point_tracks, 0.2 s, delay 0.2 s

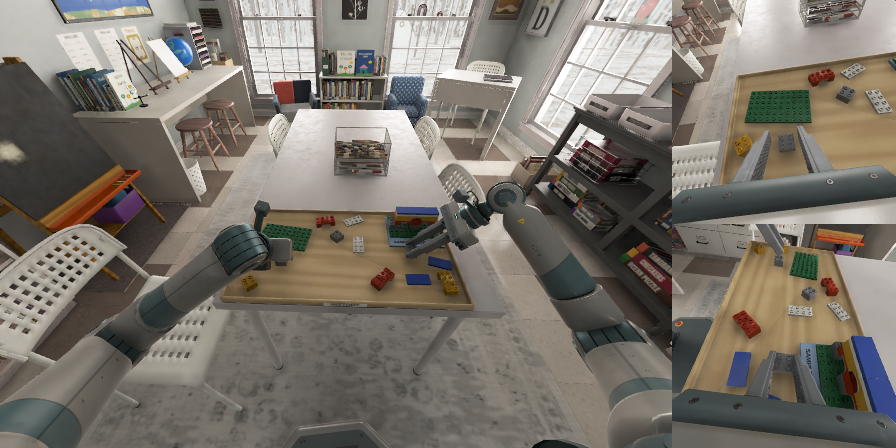R 219 71 693, -65 51 57, 11 -68 73, 30. L -160 72 669, 1 11 99, 100 2 -2, 48. Base. Camera 572, 0 -73 -68
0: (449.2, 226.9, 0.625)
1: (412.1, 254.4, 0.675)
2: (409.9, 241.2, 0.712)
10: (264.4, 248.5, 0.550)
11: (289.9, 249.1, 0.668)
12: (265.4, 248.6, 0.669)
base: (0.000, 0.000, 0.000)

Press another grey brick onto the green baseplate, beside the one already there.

0: (406.3, 215.9, 0.628)
1: (372.4, 239.6, 0.691)
2: (372.5, 234.6, 0.705)
10: (264.2, 248.5, 0.550)
11: (289.8, 249.0, 0.668)
12: (265.2, 248.6, 0.669)
